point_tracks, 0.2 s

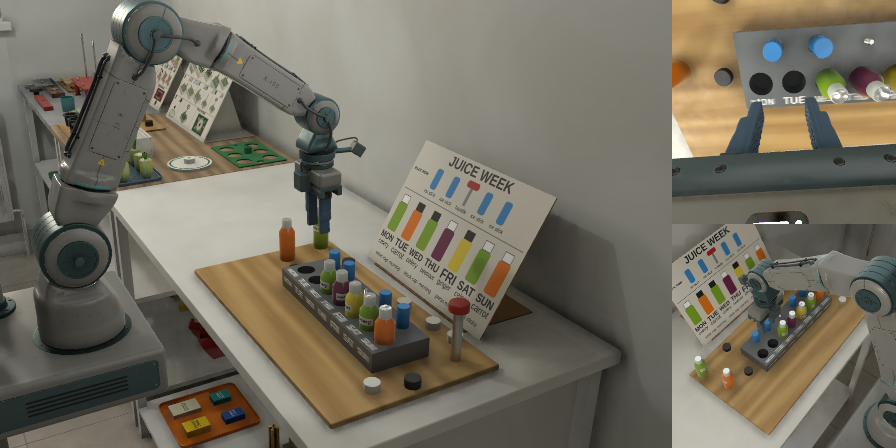R -35 -2 1478, 0 92 38, 49 33 -80, 40. Base. Camera 1576, 1 -92 -38
0: (316.4, 164.7, 1.432)
1: (310.3, 217.1, 1.502)
2: (324.5, 227.1, 1.454)
base: (0.000, 0.000, 0.000)

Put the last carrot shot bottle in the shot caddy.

0: (306.2, 156.7, 1.476)
1: (300.5, 207.9, 1.546)
2: (314.1, 217.3, 1.498)
